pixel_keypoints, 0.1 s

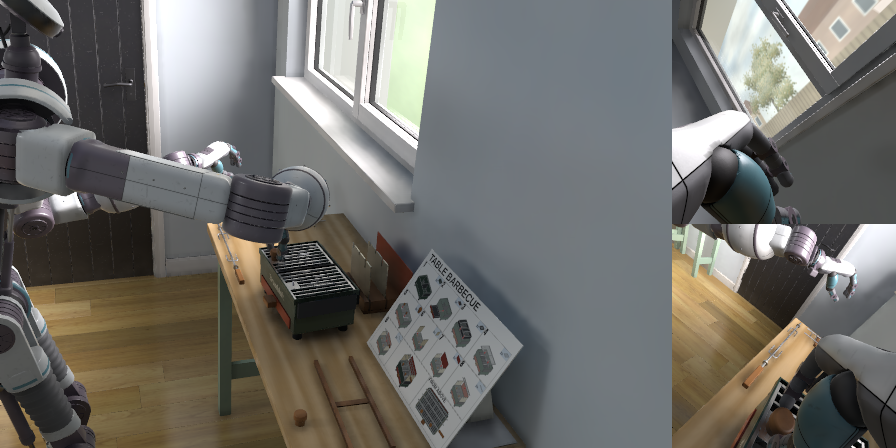R -164 73 1906, -8 90 43, -47 -41 78, 17, tips 20 33 153, 24 85 154, 9 56 87. L -352 -188 2364, 34 38 86, -41 88 -23, 24, tips 22 -36 153, 30 -80 155, 6 -81 155. Base. Camera 1053, 7 -90 -43

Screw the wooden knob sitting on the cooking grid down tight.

R442479500442542502438535498t485506500i514494500m500500500 L379391500t500500500i500499500 B500500500
